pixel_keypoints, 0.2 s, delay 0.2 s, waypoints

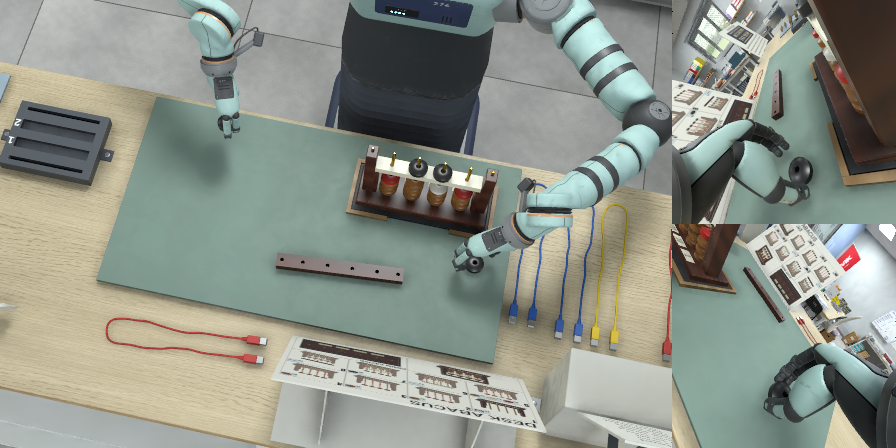R -196 -193 1866, -4 40 92, 12 91 -39, 23, tips 13 20 104, 18 53 105, 3 59 105. L 259 62 1822, -3 40 92, 95 -26 15, 49, tips 12 -9 104, 18 -70 106, 3 -70 105. Base. Camera 2583, 3 -40 -92

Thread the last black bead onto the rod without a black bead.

R435301473436342473438362476t501515496i499492497m501491497 L650510500658541500620557500t500501500i500500500m500500500 B500500500
